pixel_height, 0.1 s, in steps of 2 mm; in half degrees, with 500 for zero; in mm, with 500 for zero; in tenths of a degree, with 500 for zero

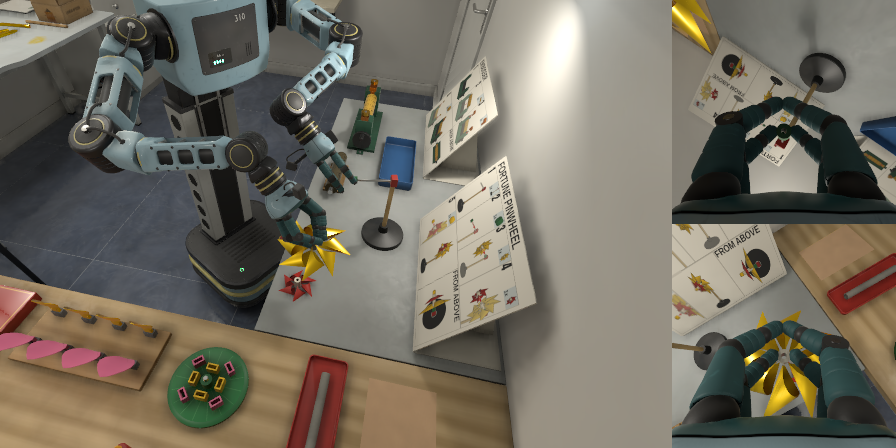R -11 578 504, 61 72 -34, -62 17 -76, 0, tips 19 -8 130, 19 6 131, -19 13 132, -19 -14 131. L 56 581 690, 64 68 -36, -5 50 86, 0, tips 19 5 130, 19 -8 130, -19 -14 131, -19 15 131. Base. Camera 1535, 4 73 69, 100 -6 0

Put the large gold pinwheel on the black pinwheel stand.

R314237478t500501499i500497498m500494498r500506498 L347182477t500498500i500503499m500506498r500494498 B500500500
